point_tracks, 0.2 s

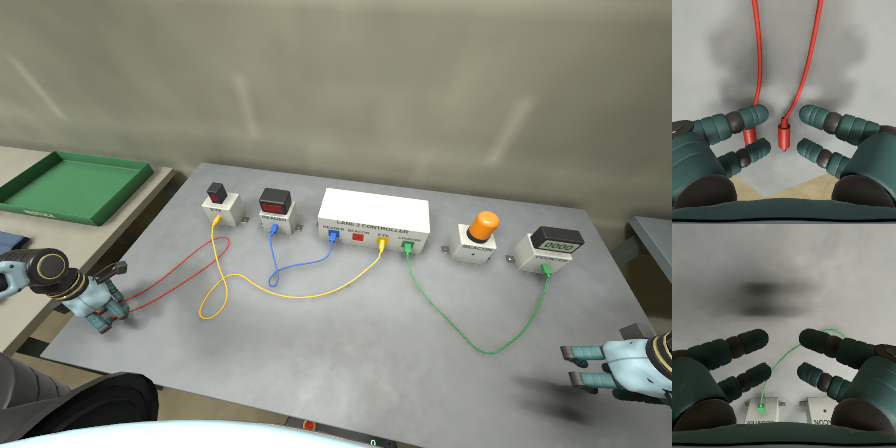R 426 259 429, 0 64 77, -98 -15 13, 24, tips 19 -20 109, 19 20 109, -19 20 109, -19 -20 109. L -530 212 630, 3 61 79, 72 54 -44, 24, tips 19 20 109, 19 -20 109, -19 -20 109, -19 20 109. Base. Head 12 50. Camera 638, 0 -64 -77
0: (661.4, 363.3, 0.337)
1: (605.7, 381.9, 0.427)
2: (576.7, 375.9, 0.432)
3: (0.019, -0.020, 0.109)
4: (0.019, 0.020, 0.109)
5: (-0.019, 0.020, 0.109)
6: (-0.019, -0.020, 0.109)
10: (78.0, 289.6, 0.535)
11: (121.2, 315.9, 0.620)
12: (115.0, 303.7, 0.640)
13: (0.019, 0.020, 0.109)
14: (0.019, -0.020, 0.109)
15: (-0.019, -0.020, 0.109)
16: (-0.019, 0.020, 0.109)
base: (0.000, 0.000, 0.000)
head: (0.202, 0.880)

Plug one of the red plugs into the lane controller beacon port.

0: (661.2, 363.1, 0.337)
1: (605.5, 381.7, 0.427)
2: (576.7, 375.8, 0.432)
3: (0.019, -0.019, 0.108)
5: (-0.019, 0.019, 0.109)
10: (84.7, 293.3, 0.550)
11: (126.0, 318.5, 0.635)
12: (119.6, 306.5, 0.654)
15: (-0.019, -0.020, 0.110)
16: (-0.019, 0.020, 0.110)
head: (0.200, 0.880)
